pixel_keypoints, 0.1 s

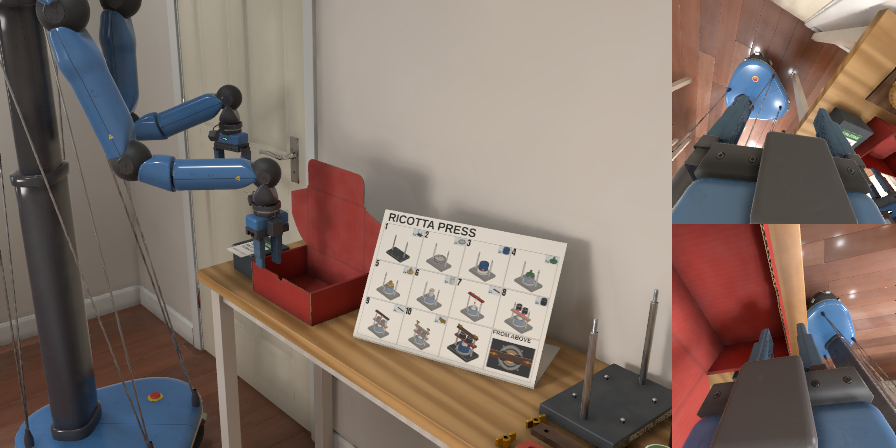R -167 89 1861, 0 94 35, -78 22 -58, 36. L -306 -154 2246, 1 94 35, 80 20 -56, 94. Base. Camera 841, -1 -94 -35

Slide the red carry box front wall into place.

R430484500441548500422556500 L395363500411427501384417500
